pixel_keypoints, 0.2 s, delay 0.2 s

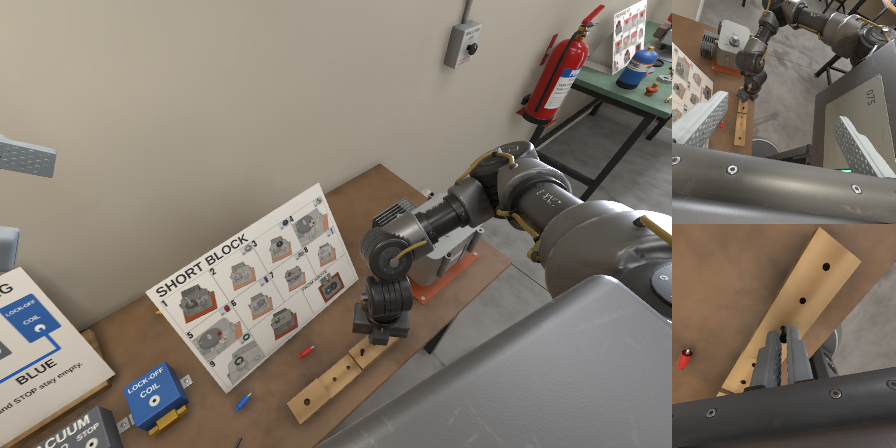R 90 258 748, -1 64 77, 99 8 -6, 8. L -192 -18 197, 78 16 60, 47 48 -74, 110. Base. Camera 804, 0 -64 -77

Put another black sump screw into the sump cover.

R551612445538647455548648457 L047352500 B500500500
